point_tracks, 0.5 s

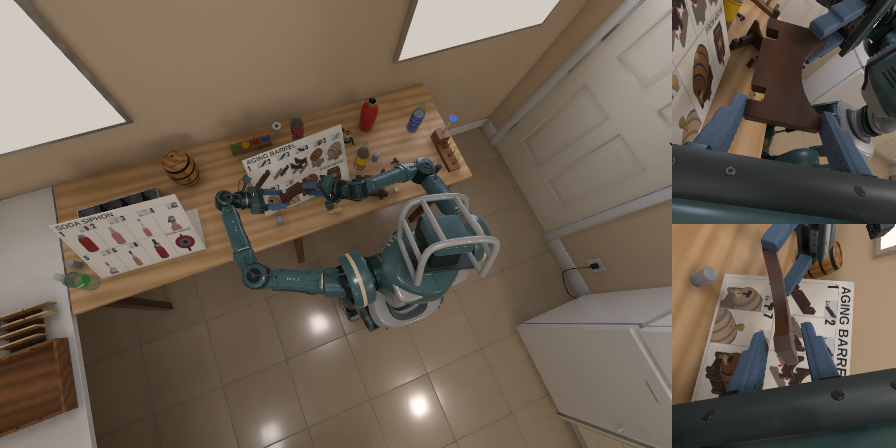R -105 -131 1206, -87 -5 50, -40 -51 -76, 34. L -210 -96 1226, 91 -7 41, 34 68 -65, 73. Base. Camera 1380, 7 -29 -95
0: (334.8, 188.4, 1.146)
1: (310.6, 192.5, 1.227)
2: (303.8, 184.0, 1.185)
10: (248.4, 199.1, 1.177)
11: (283.2, 205.8, 1.196)
12: (277.7, 190.5, 1.256)
base: (0.000, 0.000, 0.000)

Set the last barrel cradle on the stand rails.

0: (332.6, 188.3, 1.151)
1: (308.5, 192.4, 1.231)
2: (301.7, 183.9, 1.190)
10: (248.4, 199.1, 1.177)
11: (282.9, 204.9, 1.199)
12: (277.9, 191.3, 1.252)
